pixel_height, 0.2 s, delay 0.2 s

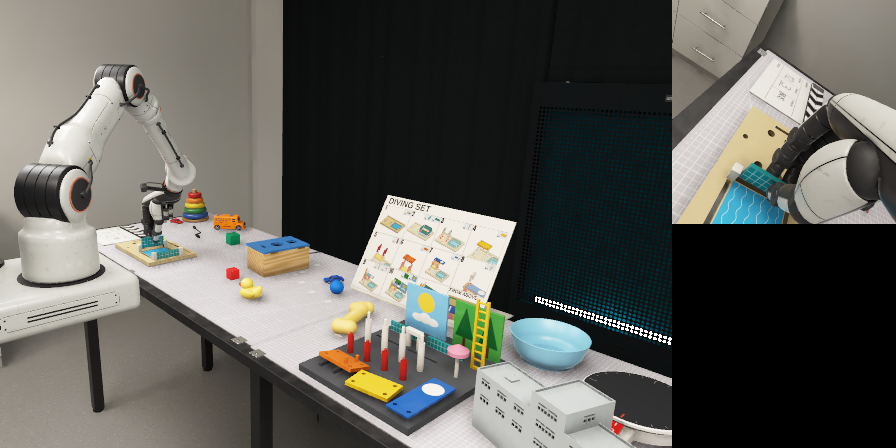R -608 524 1800, -8 100 2, -66 -7 75, 1, tips 21 55 176, 33 77 178, 8 78 177, -15 61 79, -31 60 73. Base. Camera 587, 1 25 97, 100 -3 0

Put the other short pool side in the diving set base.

R153238052501500500499t501513496i499491497m500493497r500501500l501500500 B500500500
